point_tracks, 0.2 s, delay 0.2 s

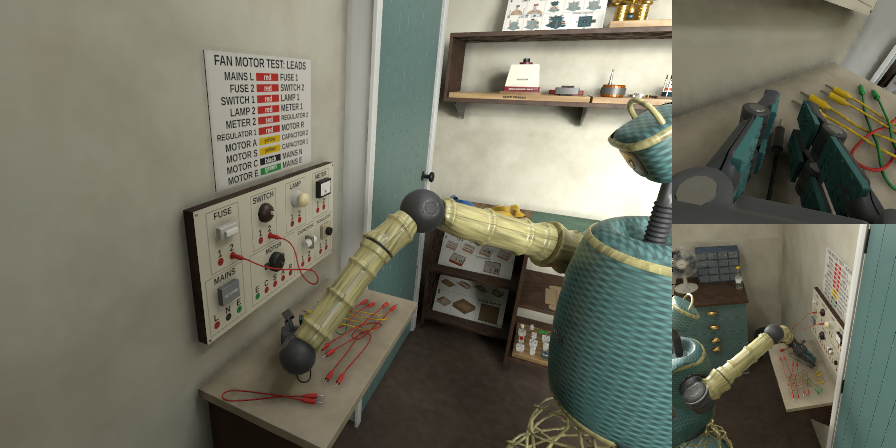R -118 297 1167, -12 -6 99, 99 -2 12, 21. Base. Camera 1500, 2 -94 -34
0: (295.5, 338.5, 1.048)
1: (287.7, 324.7, 1.165)
2: (301.7, 323.9, 1.170)
base: (0.000, 0.000, 0.000)

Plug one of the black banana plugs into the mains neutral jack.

0: (295.5, 340.2, 1.055)
1: (287.6, 326.3, 1.171)
2: (301.5, 325.6, 1.176)
base: (0.000, 0.000, -0.001)
